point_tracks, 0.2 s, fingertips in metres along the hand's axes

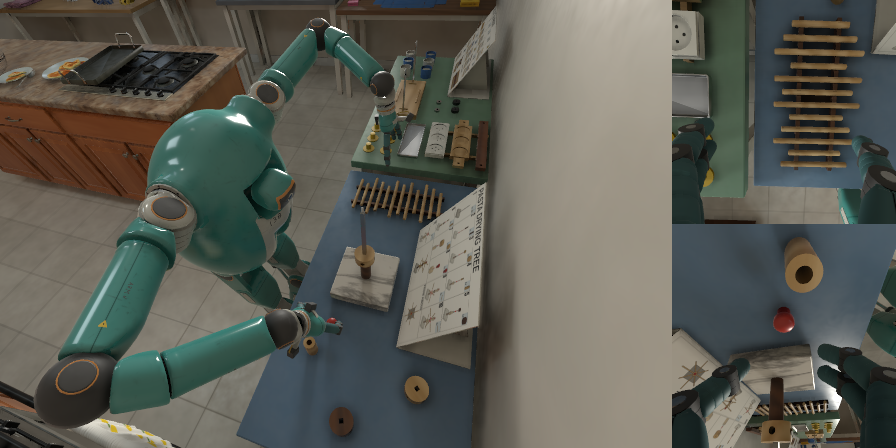R -31 246 826, 33 19 92, -88 -30 38, 64, tips 0 -42 146, 12 40 146, -12 40 146. L 200 -267 1118, 26 66 71, -32 75 -58, 126, tips 0 75 145, 12 -74 147, -12 -74 147. Base. Camera 902, -10 -63 -77
0: (303.5, 321.7, 0.716)
1: (337.2, 323.7, 0.811)
2: (309.3, 310.6, 0.842)
3 thumb: (0.000, -0.042, 0.146)
4 index: (0.012, 0.040, 0.146)
5 middle: (-0.012, 0.040, 0.146)
10: (386.7, 117.2, 1.032)
11: (386.7, 160.6, 1.076)
12: (395.8, 135.3, 1.160)
13 thumb: (0.000, 0.075, 0.145)
14 index: (0.012, -0.074, 0.147)
15 middle: (-0.012, -0.074, 0.147)
base: (0.000, 0.000, 0.000)

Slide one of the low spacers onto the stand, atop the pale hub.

0: (281.9, 341.0, 0.696)
1: (320.9, 341.0, 0.788)
2: (294.6, 323.8, 0.823)
3 thumb: (0.000, -0.041, 0.146)
10: (386.7, 117.2, 1.033)
11: (386.7, 160.6, 1.076)
12: (395.8, 135.3, 1.160)
